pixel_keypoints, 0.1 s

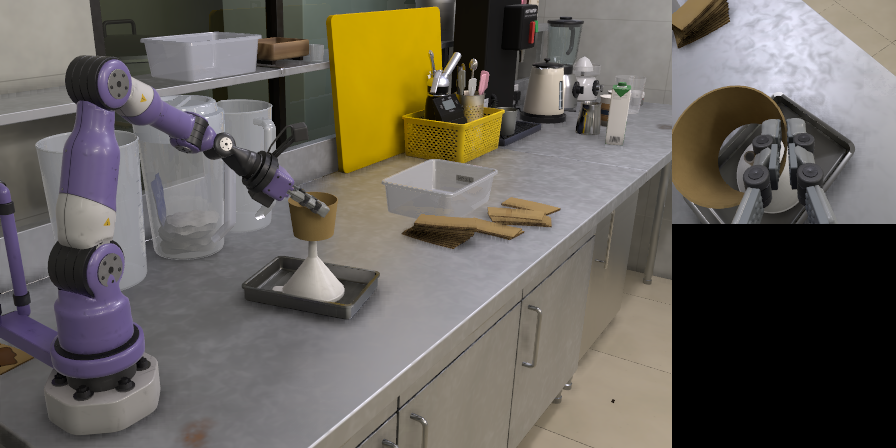R -29 -28 1171, 73 44 51, 34 41 -85, 4. Camera 1410, 0 -94 -35

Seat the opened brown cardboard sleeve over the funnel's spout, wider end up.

R427454510480499508483506512
